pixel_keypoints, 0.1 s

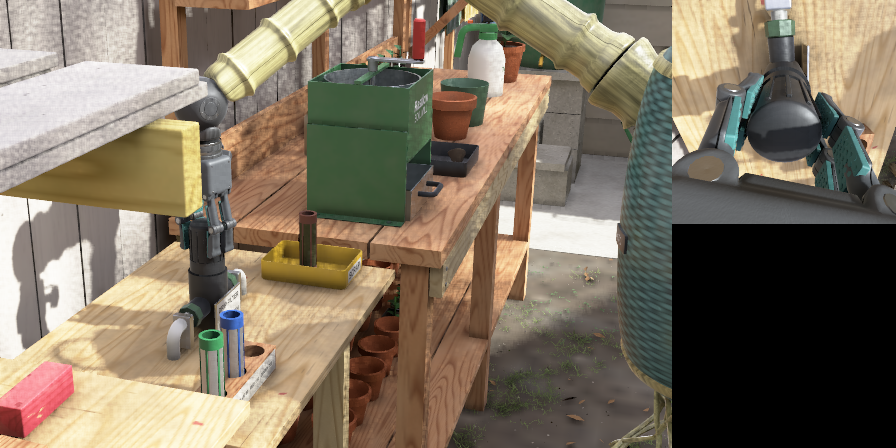R -216 27 1638, 0 94 33, 78 21 -59, 51. Camera 731, 1 -94 -34

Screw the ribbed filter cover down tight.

R367421500365515503377532497
